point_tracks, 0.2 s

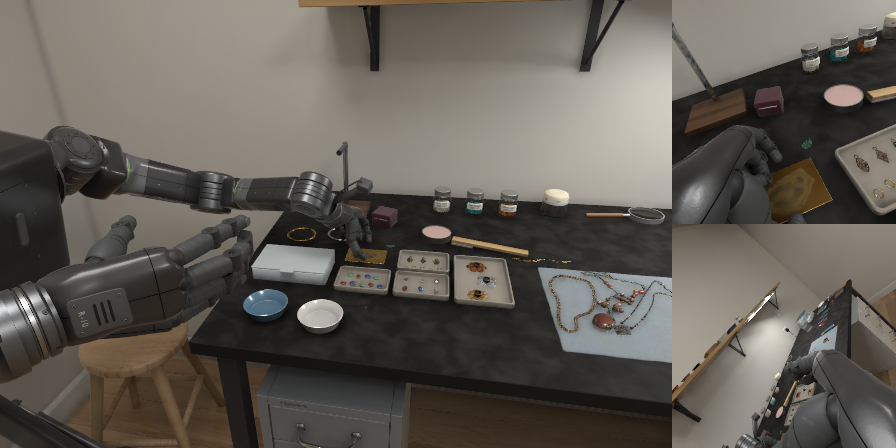R -149 3 457, 14 -44 89, 99 4 -14, 96, tips 15 -12 123, 21 106 124, 4 106 125, -13 107 122, -28 104 102. L 70 56 1069, 42 85 33, -22 44 -87, 41, tips 15 -9 117, 15 -85 117, 6 -44 74, -10 -40 66, -22 -39 59. Camera 550, -3 -89 -45
0: (112.3, 298.2, 0.351)
1: (126.2, 223.9, 0.465)
2: (238.9, 228.9, 0.449)
3: (0.015, -0.012, 0.123)
4: (0.021, 0.106, 0.124)
5: (0.004, 0.106, 0.125)
6: (-0.013, 0.107, 0.122)
7: (-0.028, 0.104, 0.102)
10: (343.9, 202.1, 1.030)
11: (363.4, 254.2, 1.043)
12: (367.7, 241.2, 1.096)
13: (0.015, -0.009, 0.117)
14: (0.015, -0.085, 0.117)
15: (0.006, -0.044, 0.074)
16: (-0.010, -0.040, 0.066)
17: (-0.022, -0.039, 0.059)

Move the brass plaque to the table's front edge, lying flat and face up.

0: (112.1, 297.9, 0.351)
1: (126.0, 223.7, 0.465)
2: (238.7, 228.7, 0.449)
10: (344.5, 204.5, 1.032)
11: (364.0, 256.4, 1.045)
12: (368.2, 243.4, 1.097)
13: (0.014, -0.009, 0.116)
16: (-0.010, -0.040, 0.065)
17: (-0.021, -0.039, 0.059)
